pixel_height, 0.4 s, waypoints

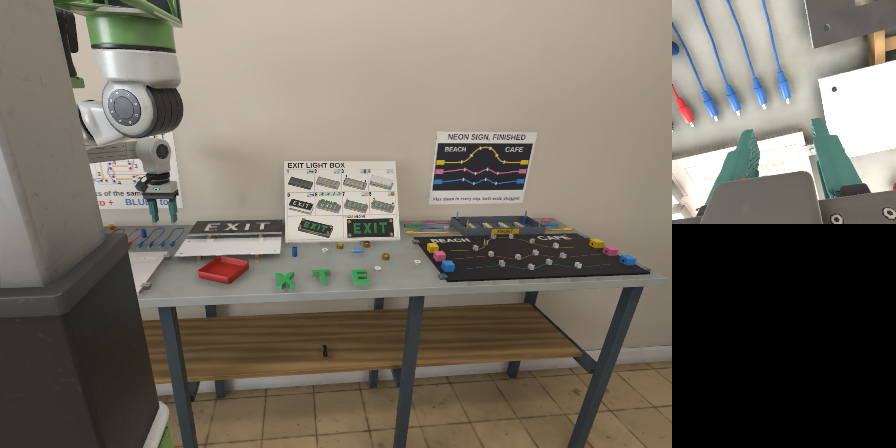R -559 429 1135, 0 100 0, 100 0 4, 50. Base. Camera 537, 1 36 93, 100 -2 0

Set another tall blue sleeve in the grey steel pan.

R164217108 B500550500
